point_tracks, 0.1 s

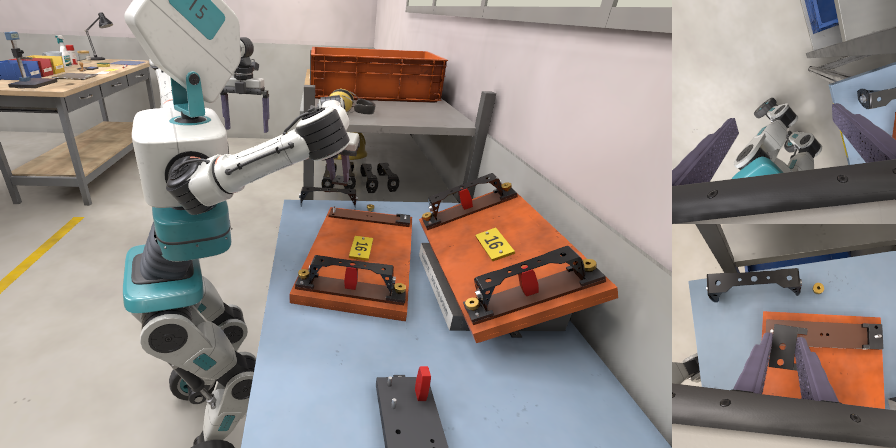R 11 -148 1259, 9 59 80, 96 17 -23, 32. L -315 -342 1429, -4 88 48, 99 10 -11, 128. Base. Camera 1497, 4 -88 -47
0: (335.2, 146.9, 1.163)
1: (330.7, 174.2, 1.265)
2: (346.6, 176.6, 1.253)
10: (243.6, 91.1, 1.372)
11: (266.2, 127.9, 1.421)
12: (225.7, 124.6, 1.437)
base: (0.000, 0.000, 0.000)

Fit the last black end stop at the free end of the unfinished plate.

0: (332.4, 158.5, 1.203)
1: (331.9, 184.7, 1.302)
2: (338.0, 185.5, 1.298)
